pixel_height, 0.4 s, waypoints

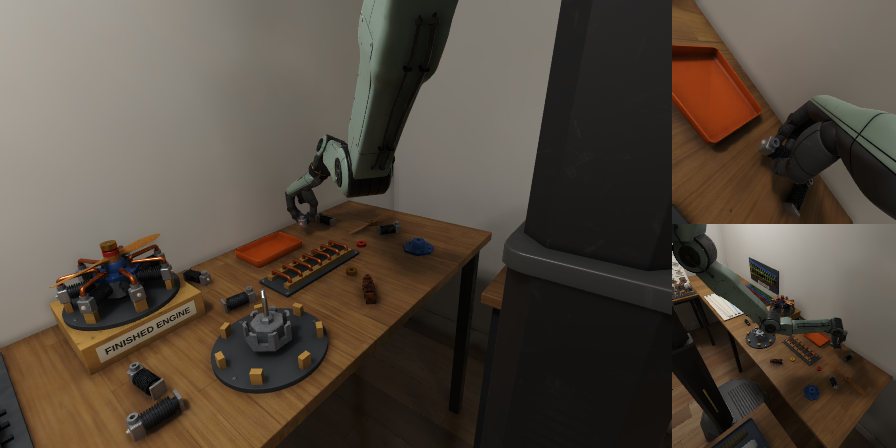R -125 412 1085, 7 98 16, -90 0 43, 23, tips 19 32 149, 31 73 150, 8 74 149, -13 49 72. Base. Camera 475, -2 38 93, 100 5 0

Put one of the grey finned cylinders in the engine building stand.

R296207115499507500485t503525492i497485495m499489495r500502496 B500500500
